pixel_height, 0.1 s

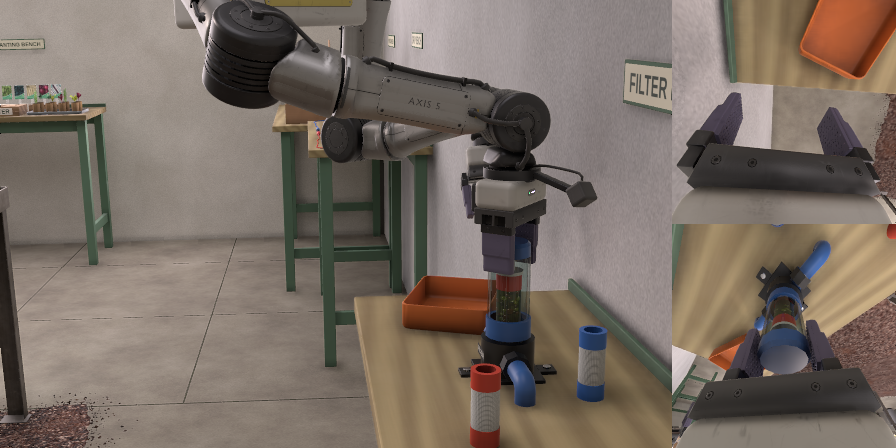R 213 290 1068, 0 100 0, -60 0 -80, 52. L 271 303 1444, 7 92 -39, -99 10 7, 94. Camera 445, 0 22 98, 100 2 0

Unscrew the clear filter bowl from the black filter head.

R509256156500449500488 L500206142500500500500
